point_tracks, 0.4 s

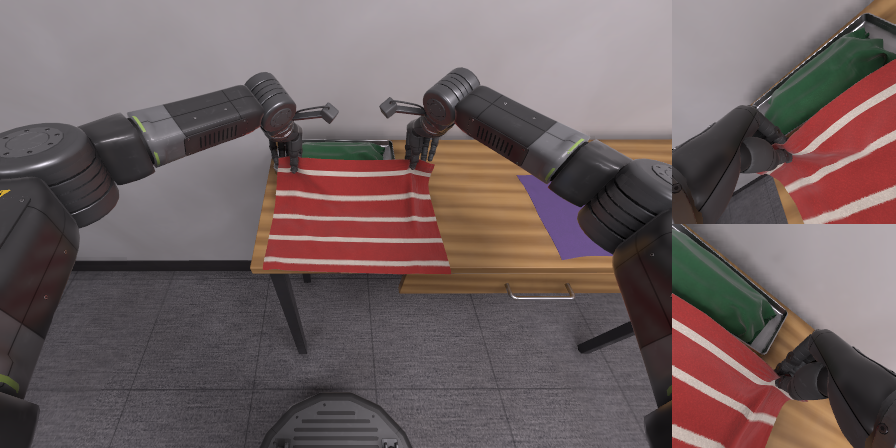R 181 -147 717, 0 72 69, 1 -69 72, 0, tips 13 43 124, 23 48 125, 4 51 126, -12 47 122, -27 49 109. L -97 -137 713, 0 72 70, -1 70 -72, 0, tips 12 -44 125, 22 -51 126, 2 -50 127, -13 -47 121, -28 -49 109. Base. Head 0 50. Camera 1379, 0 -61 -79
0: (420.6, 112.8, 0.634)
1: (411.5, 164.1, 0.710)
2: (410.1, 159.5, 0.724)
3: (0.013, 0.043, 0.124)
4: (0.023, 0.048, 0.125)
5: (0.004, 0.051, 0.126)
6: (-0.012, 0.047, 0.122)
7: (-0.027, 0.049, 0.109)
10: (289.1, 117.0, 0.630)
11: (294.0, 168.0, 0.706)
12: (294.8, 163.3, 0.721)
13: (0.012, -0.044, 0.125)
14: (0.022, -0.051, 0.126)
15: (0.002, -0.050, 0.127)
16: (-0.013, -0.047, 0.121)
17: (-0.028, -0.049, 0.109)
base: (0.000, 0.000, 0.000)
head: (0.000, 0.872)

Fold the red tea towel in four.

0: (424.8, 111.4, 0.603)
1: (414.2, 163.7, 0.684)
2: (412.8, 158.5, 0.698)
3: (0.018, 0.071, 0.111)
4: (0.019, 0.032, 0.118)
5: (0.005, 0.041, 0.121)
6: (-0.012, 0.046, 0.122)
10: (287.4, 116.4, 0.604)
11: (292.9, 168.0, 0.685)
12: (293.8, 162.8, 0.698)
13: (0.019, -0.075, 0.111)
14: (0.019, -0.031, 0.117)
15: (0.005, -0.040, 0.121)
